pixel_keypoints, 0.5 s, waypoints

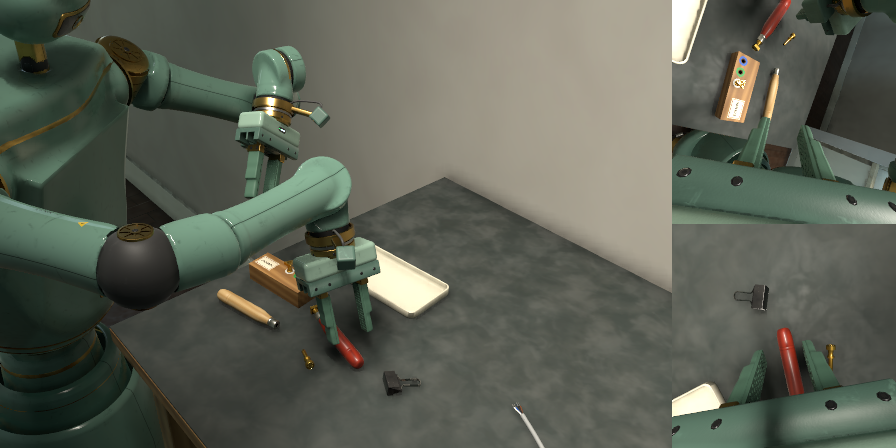R 19 150 1036, 19 95 26, -88 28 -39, 44. L -121 -47 1150, -13 98 -18, -51 -22 -84, 34. Camera 740, -2 -84 -54

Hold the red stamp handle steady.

R501581509535683509498706509 L435347499413447499433460499
